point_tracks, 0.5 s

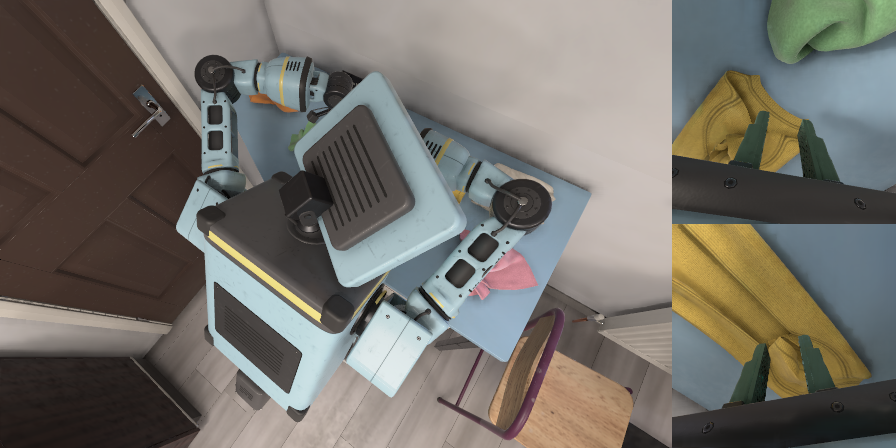R 156 -131 942, 19 25 95, -88 47 5, 31. L 32 -263 1015, 12 39 91, 13 -92 38, 31. Base. Camera 1746, -10 -38 -92
0: (386.2, 161.3, 0.828)
1: (395.2, 174.6, 0.941)
2: (379.9, 182.9, 0.943)
10: (340.9, 114.1, 0.906)
11: (345.9, 134.1, 1.025)
12: (344.0, 147.3, 1.005)
base: (0.000, 0.000, 0.000)

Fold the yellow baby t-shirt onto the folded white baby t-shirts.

0: (365.8, 163.2, 0.841)
1: (380.5, 175.4, 0.950)
2: (363.9, 179.9, 0.961)
10: (348.4, 108.3, 0.917)
11: (350.7, 129.0, 1.037)
12: (353.4, 141.5, 1.016)
